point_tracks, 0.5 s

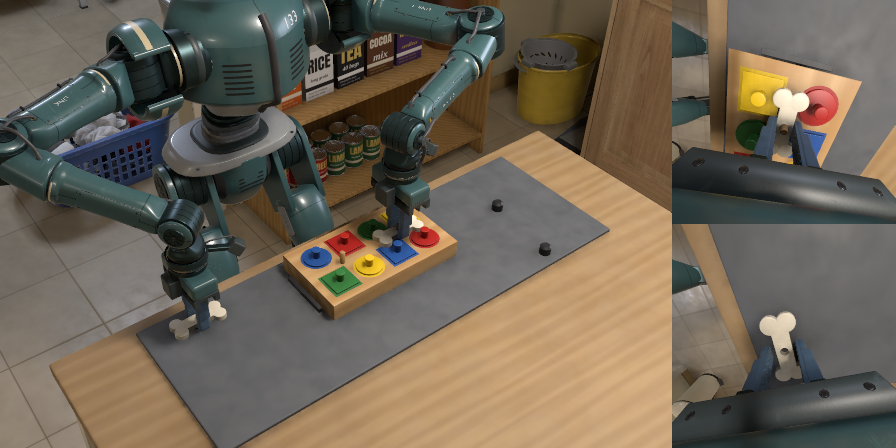R -238 158 1440, 2 76 65, 59 52 -62, 33. L 115 5 1548, 1 76 65, 58 52 -62, 21. Base. Camera 1073, -2 -76 -65
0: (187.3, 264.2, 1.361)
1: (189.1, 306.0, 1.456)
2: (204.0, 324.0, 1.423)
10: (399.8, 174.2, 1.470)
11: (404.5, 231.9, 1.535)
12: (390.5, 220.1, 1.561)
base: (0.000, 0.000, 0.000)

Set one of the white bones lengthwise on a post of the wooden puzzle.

0: (187.3, 264.2, 1.361)
1: (191.2, 308.5, 1.451)
2: (201.9, 321.4, 1.428)
10: (399.8, 174.1, 1.470)
11: (407.1, 234.0, 1.530)
12: (388.0, 218.0, 1.565)
